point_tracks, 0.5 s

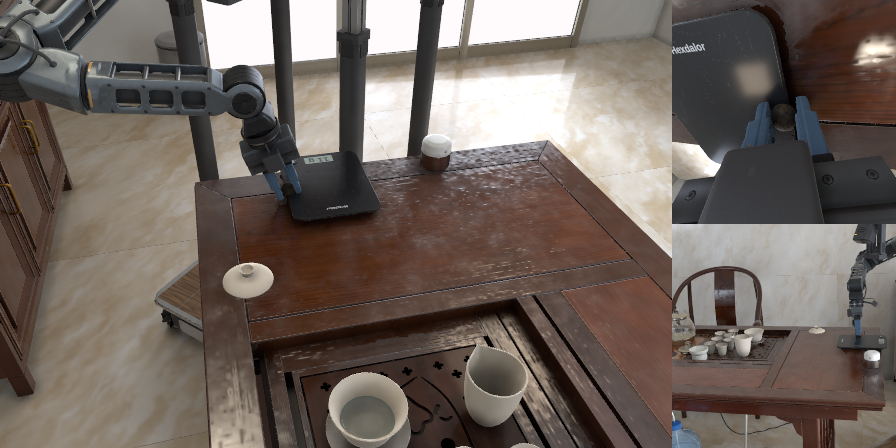R -95 -70 1105, 27 67 69, -93 36 1, 26. Camera 655, 0 -79 -62
0: (264.2, 138.9, 1.022)
1: (297.1, 182.6, 1.105)
2: (275.1, 191.2, 1.105)

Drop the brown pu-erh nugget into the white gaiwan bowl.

0: (264.8, 128.4, 1.003)
1: (297.7, 173.9, 1.085)
2: (276.3, 182.3, 1.086)
